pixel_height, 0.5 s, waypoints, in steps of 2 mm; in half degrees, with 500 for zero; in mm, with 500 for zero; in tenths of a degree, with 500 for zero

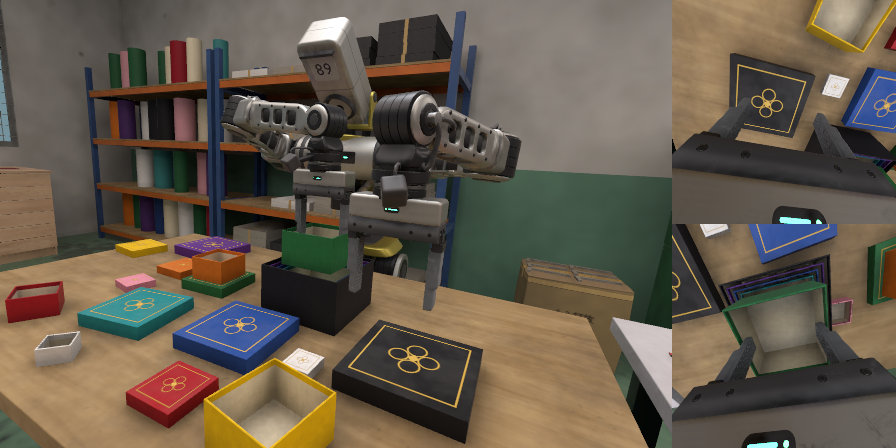R -21 141 632, 0 100 -1, -88 1 48, 84. L 78 159 402, 0 100 0, -88 0 47, 88. Base. Camera 1097, 1 19 98, 100 -5 0

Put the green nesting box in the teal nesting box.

R320234476500500500504 L389289469501499500500 B499500500
